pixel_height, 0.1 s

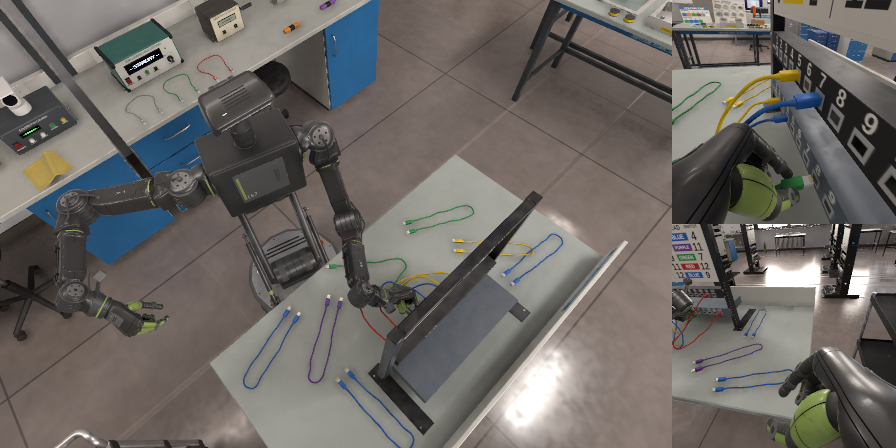R -562 1036 314, 51 77 38, 59 0 -81, 14, tips 15 26 124, 15 67 125, 6 44 74, -10 40 66, -22 39 60. L 185 1219 353, 46 77 -43, -72 4 -70, 3, tips 14 -33 125, 16 -58 127, 7 -43 73, -10 -41 65, -21 -40 58. Base. Camera 1322, -5 87 49, 100 6 0

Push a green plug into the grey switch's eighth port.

R161312286500500500501t500500500i499500500m500500499r500500500l500500500 L414313103501499500497t501494499i501506499m500500500l500500499 B500500500
